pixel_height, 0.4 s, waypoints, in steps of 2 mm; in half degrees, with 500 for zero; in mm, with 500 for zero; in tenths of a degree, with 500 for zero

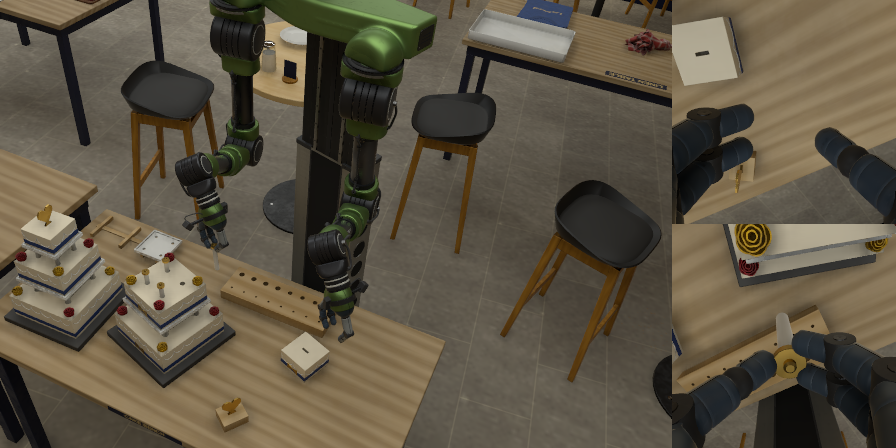R -244 1250 1306, 0 100 4, -69 -3 72, 10, tips 0 -13 144, 12 13 146, -12 15 146. L 94 1261 1036, 0 100 0, 53 0 -85, 38, tips 0 28 145, 12 -27 146, -12 -27 147. Base. Camera 2293, 5 66 75, 100 -7 0

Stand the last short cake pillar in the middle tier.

R179252532497506501490t500509497i500491497m500491497 L334329516500500500501t500500500i500500500m500500500 B500500500
